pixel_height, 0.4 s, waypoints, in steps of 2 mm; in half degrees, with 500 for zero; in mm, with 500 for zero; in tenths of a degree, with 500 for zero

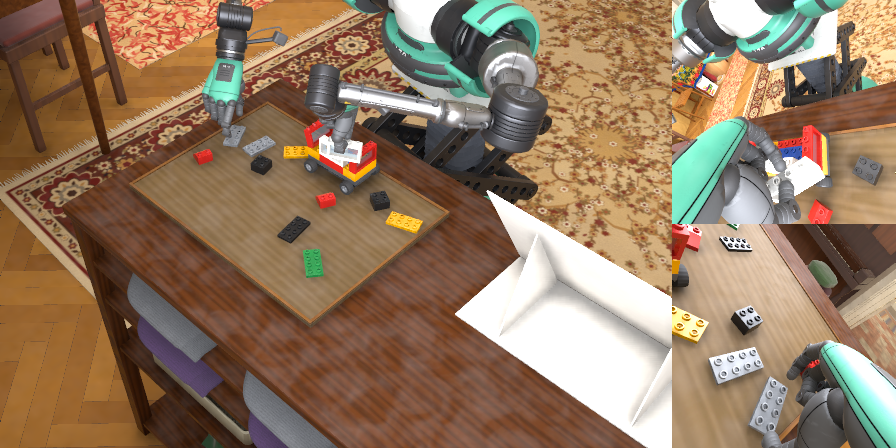R -226 1107 1426, -1 100 -1, -22 -1 -97, 40, tips 15 9 117, 15 85 117, 6 44 74, -10 40 66, -21 39 60. L 6 1001 1225, -3 100 0, -25 -1 -97, 4, tips 18 -33 107, 18 -59 108, 7 -45 63, -10 -42 56, -22 -42 51. Base. Camera 1969, -1 70 71, 100 1 0

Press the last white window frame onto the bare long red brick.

R234123431500500500499t499501499m500500500r500500500l501500499 L349111485500554500496t500494497i501507496m500501500r500501501l501501501 B500500500
